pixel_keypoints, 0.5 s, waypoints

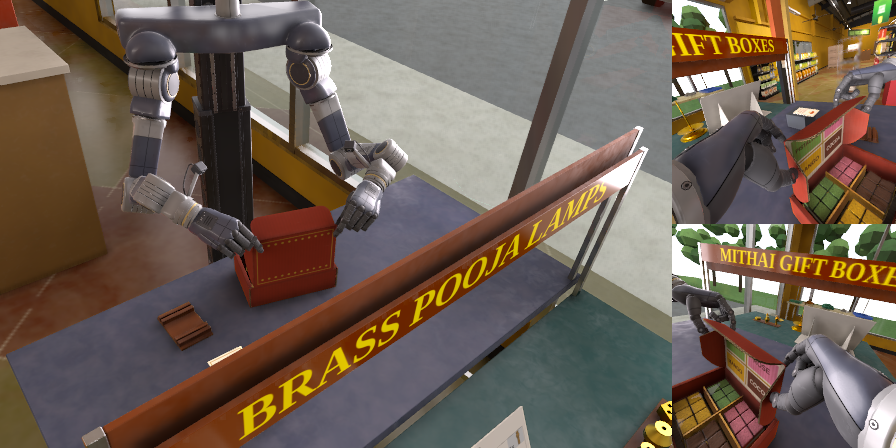R -193 51 1205, 54 56 63, 70 11 -70, 28, tips 13 17 125, 15 76 126, 6 44 74, -10 40 66, -21 39 59. L 4 11 1278, -60 78 20, -1 -26 97, 27, tips 13 -17 124, 15 -76 125, 7 -44 74, -10 -40 66, -21 -39 59. Base. Camera 963, 7 -80 -60

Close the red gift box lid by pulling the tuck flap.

R375481526410525515421523519t503503499i500498499m500500500r500500500l500500500 L524441523494499509494501514t502498500i500502500m500500500r500500501l500500500
